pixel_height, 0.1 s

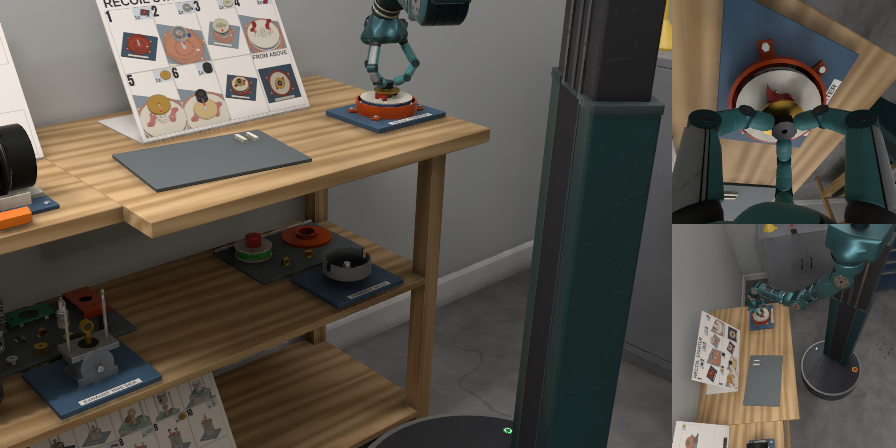R 117 487 1876, 9 99 -15, 50 -17 -85, 25, tips 0 -21 135, 18 10 136, -18 11 136. Base. Camera 555, 1 40 92, 100 -2 0

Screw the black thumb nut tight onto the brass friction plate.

R386086068500465500504t500497500i502501500m498501500 B500500500
